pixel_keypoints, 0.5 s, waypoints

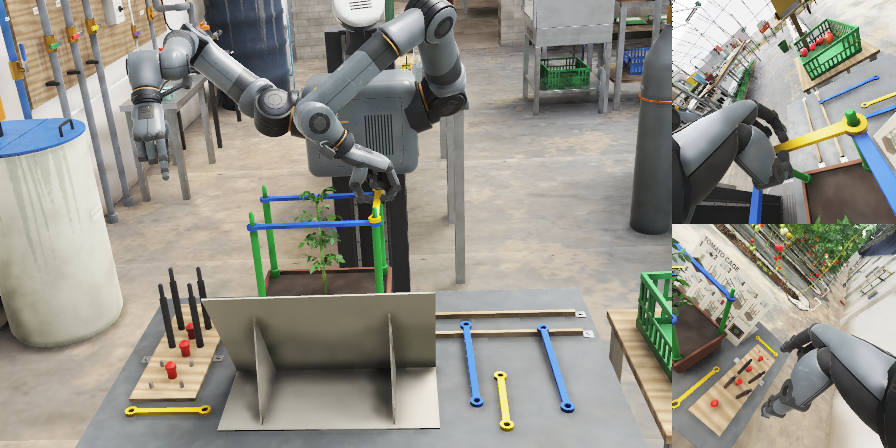R -376 -126 1605, 9 90 42, 8 42 -91, 57, tips 17 -3 124, 28 96 127, 6 44 75, -13 40 67. L 89 -46 1566, 14 91 40, -97 19 -11, 3, tips 16 -32 108, 25 -57 109, 6 -45 63, -14 -42 57. Base. Camera 910, -8 -91 -40

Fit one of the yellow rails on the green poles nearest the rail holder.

R316333500329404497325420502t500507497i500501499m500500500r500500500 L534387500533470500549465501t501509501i501489500m500500506r500501505 B500500500
